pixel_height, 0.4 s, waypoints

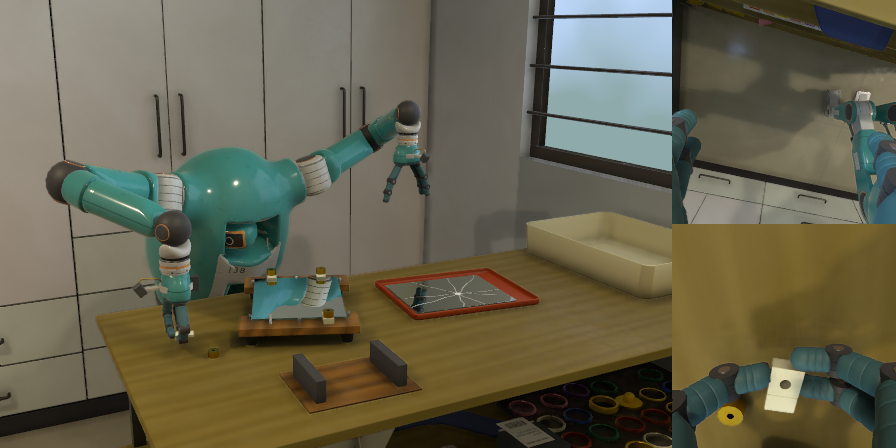R -320 615 1406, 0 100 -1, -41 1 91, 14, tips 0 -17 129, 12 13 130, -12 17 131. L 203 469 2120, 0 100 1, -79 0 -61, 126, tips 0 75 145, 12 -74 147, -12 -74 147. Base. Camera 640, 0 26 97, 100 0 0

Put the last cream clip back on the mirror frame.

R184310085500469500486t500502499i500500500m500495498 L405193171
